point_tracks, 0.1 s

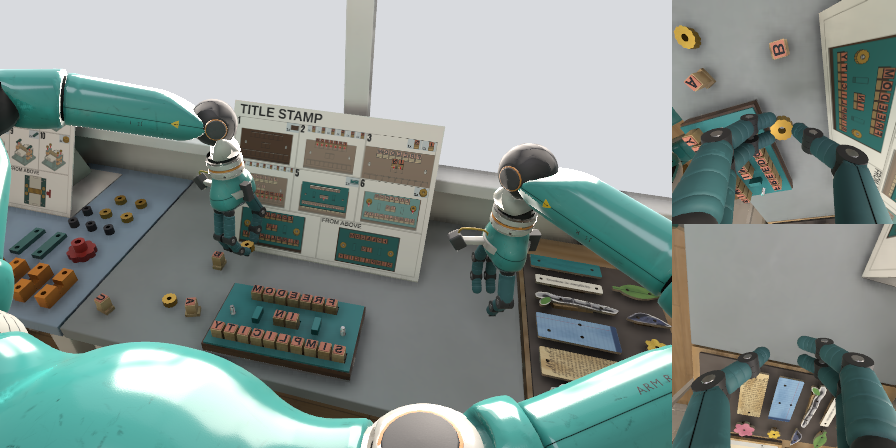R 246 116 737, -1 78 62, -3 -62 78, 30, tips 0 -24 146, 12 23 147, -12 22 147. L -165 33 848, 11 82 56, 54 -53 66, 16, tips 0 17 145, 12 -17 146, -12 -17 146. Base. Camera 1451, 1 -78 -63
0: (505.4, 237.9, 0.662)
1: (492.2, 306.7, 0.717)
2: (483.3, 283.6, 0.756)
3: (0.000, -0.024, 0.146)
4: (0.012, 0.023, 0.147)
5: (-0.012, 0.022, 0.147)
10: (230.6, 184.8, 0.780)
11: (252.5, 235.5, 0.860)
12: (239.6, 246.4, 0.836)
13: (0.000, 0.017, 0.145)
14: (0.012, -0.017, 0.146)
15: (-0.012, -0.017, 0.146)
base: (0.000, 0.000, 0.000)

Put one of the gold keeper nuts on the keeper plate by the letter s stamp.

0: (505.7, 237.8, 0.662)
1: (492.5, 306.7, 0.717)
2: (483.5, 283.3, 0.756)
5: (-0.012, 0.023, 0.147)
10: (252.3, 198.2, 0.751)
11: (272.4, 252.5, 0.824)
12: (264.9, 259.3, 0.810)
13: (0.000, 0.012, 0.143)
14: (0.012, -0.014, 0.145)
15: (-0.012, -0.013, 0.145)
